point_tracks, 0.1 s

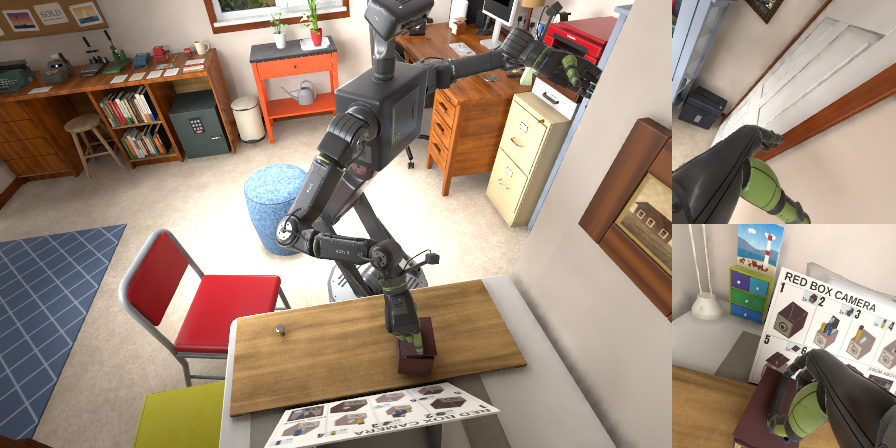R 202 276 843, 39 70 60, -6 67 -74, 35, tips 15 14 124, 15 83 125, 7 45 63, -10 42 56, -22 42 51. L 627 -338 833, 19 81 -56, -96 2 -29, 96, tips 15 12 123, 21 -106 124, 4 -106 125, -13 -107 122, -28 -104 102. Base. Camera 939, -8 -72 -69
0: (404.0, 308.3, 0.771)
1: (415.9, 325.3, 0.864)
2: (418.6, 345.8, 0.823)
3: (0.015, 0.014, 0.124)
4: (0.015, 0.083, 0.125)
5: (0.007, 0.045, 0.063)
6: (-0.010, 0.042, 0.056)
7: (-0.022, 0.042, 0.051)
10: (565.3, 57.2, 0.901)
11: (575.3, 81.4, 0.817)
12: (610.6, 85.9, 0.850)
13: (0.015, 0.012, 0.123)
14: (0.021, -0.106, 0.124)
15: (0.004, -0.106, 0.125)
16: (-0.013, -0.107, 0.122)
17: (-0.028, -0.104, 0.102)
base: (0.000, 0.000, 0.000)

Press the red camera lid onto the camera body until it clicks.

0: (404.2, 308.7, 0.772)
1: (416.3, 328.2, 0.859)
2: (418.3, 343.1, 0.829)
3: (0.016, 0.033, 0.121)
4: (0.016, 0.064, 0.123)
6: (-0.011, 0.042, 0.056)
7: (-0.021, 0.041, 0.052)
10: (565.1, 57.2, 0.901)
11: (575.1, 81.3, 0.817)
12: (610.5, 85.8, 0.850)
